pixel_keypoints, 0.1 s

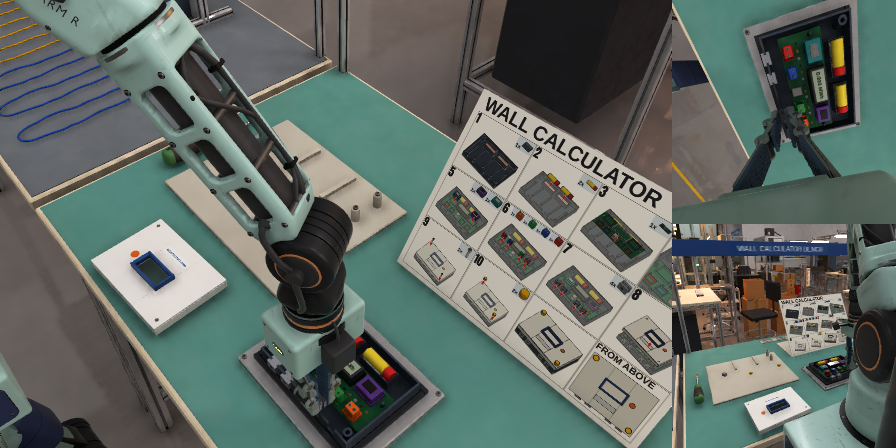R -23 211 789, 0 68 73, 77 -47 44, 11. Base. Camera 790, 0 -68 -73

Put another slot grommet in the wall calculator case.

R477676503474762505487749499 B500500500
